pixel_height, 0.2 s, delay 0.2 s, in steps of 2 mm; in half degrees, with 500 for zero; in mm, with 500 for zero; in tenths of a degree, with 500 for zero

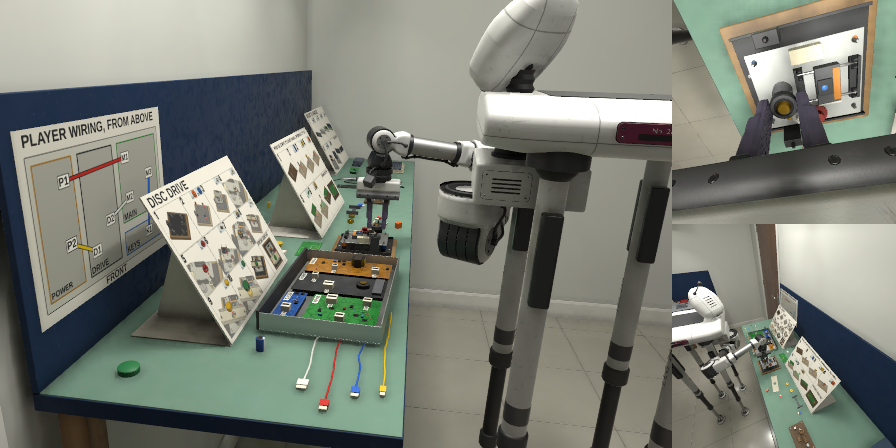R 119 415 1343, 0 100 0, -99 0 15, 27. Base. Camera 1312, 1 30 95, 100 -2 0

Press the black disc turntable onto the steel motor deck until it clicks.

R376226445500500500473 B500500500
